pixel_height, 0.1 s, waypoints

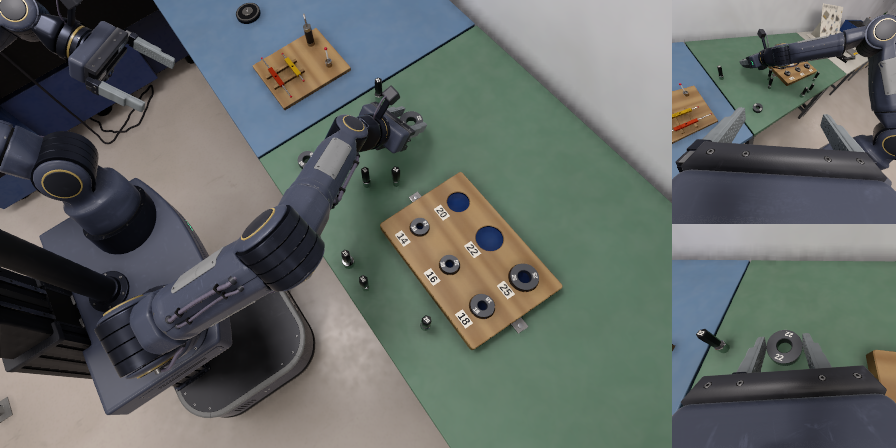R 49 852 581, 57 60 55, 69 0 -72, 52. L -414 615 542, 82 49 -30, -22 -22 -95, 110. Base. Camera 925, -12 92 37, 99 13 0

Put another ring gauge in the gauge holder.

R428139089500505500490 L152081311500500500500 B500500500
